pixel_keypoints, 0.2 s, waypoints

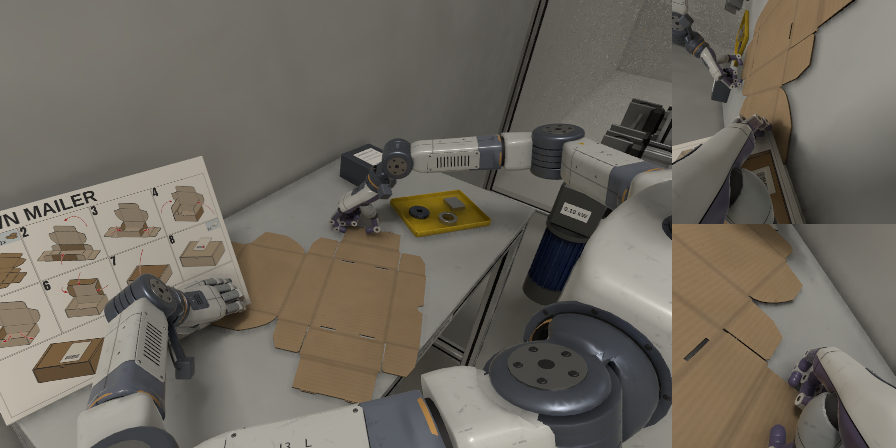R 50 25 1142, 10 83 55, -98 -2 22, 29, tips 16 17 107, 16 78 108, 6 44 74, -10 40 66, -22 39 60. L -251 190 857, -35 50 79, -76 33 -55, 96, tips 15 36 106, 21 -130 107, 4 -130 108, -9 -132 103, -31 -125 83. Base. Camera 675, 7 -82 -57

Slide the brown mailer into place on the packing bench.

R516453501527517502514516499t500499500i502488496m500500500r500500500l500500500 L369612509329673503386628508t500500500i500500501m498501501r483512507l500500501 B500500500
